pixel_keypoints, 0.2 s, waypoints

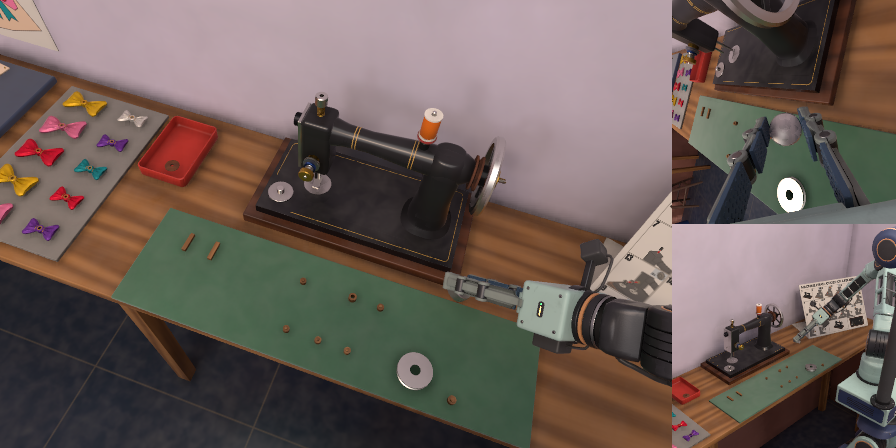R 200 91 708, -54 -11 84, 82 13 55, 39. Base. Camera 750, 6 -54 -84

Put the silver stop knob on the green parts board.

R671626501604600525614600492
